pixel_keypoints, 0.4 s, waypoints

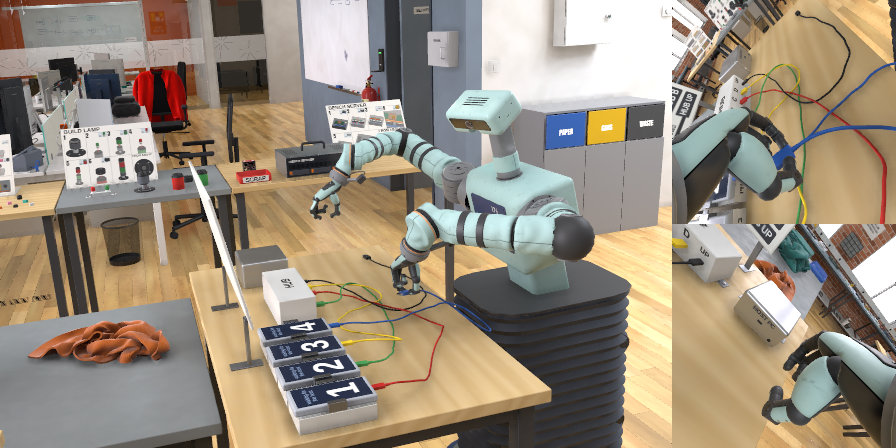R -30 -14 2078, 6 96 28, -96 13 -25, 14, tips 14 21 90, 14 58 91, 6 36 62. L 161 161 1581, 12 97 19, 62 8 -78, 5, tips 15 -27 90, 16 -51 92, 5 -37 53. Base. Camera 696, -5 -96 -28

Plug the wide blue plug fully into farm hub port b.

R487433500494490500485493501t500500500i500500500m500500500 L521511572527584570525582567t502484491i502516490m500500500 B500500500
